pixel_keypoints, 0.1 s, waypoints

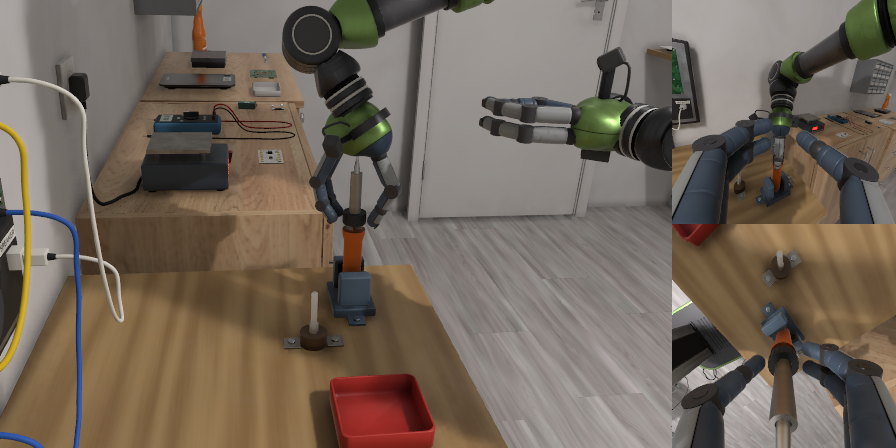R 24 -16 910, -4 91 40, -93 -18 33, 40, tips 0 -29 146, 12 27 147, -12 28 147. L 193 -135 787, -92 -19 34, 39 -35 85, 26, tips 0 22 145, 12 -21 146, -12 -21 146. Camera 491, 4 -92 -40

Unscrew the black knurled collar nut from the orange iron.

R521355499522495481513470518t500500500i500500500m500500500 L766349501t500500500i500500500m500500500
